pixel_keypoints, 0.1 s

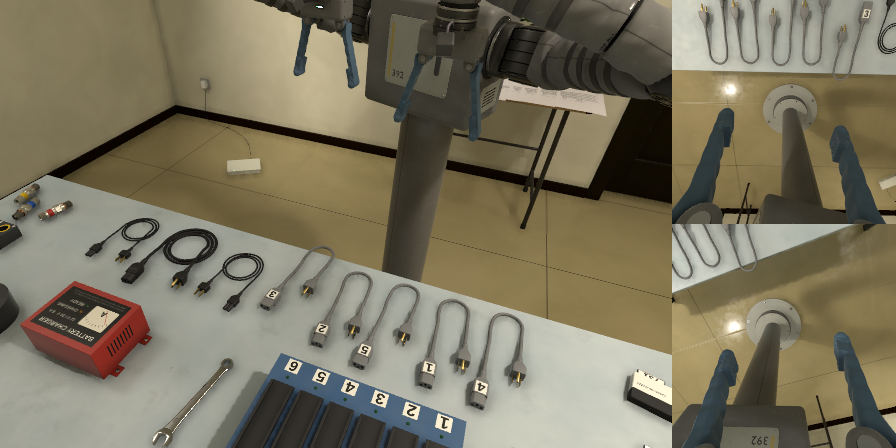R -23 -326 917, -3 79 61, -86 -33 38, 124. L 180 -180 746, -3 79 61, -87 -33 38, 124. Camera 667, 3 -79 -61

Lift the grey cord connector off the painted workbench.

R489189500 L604256507558346502627371508
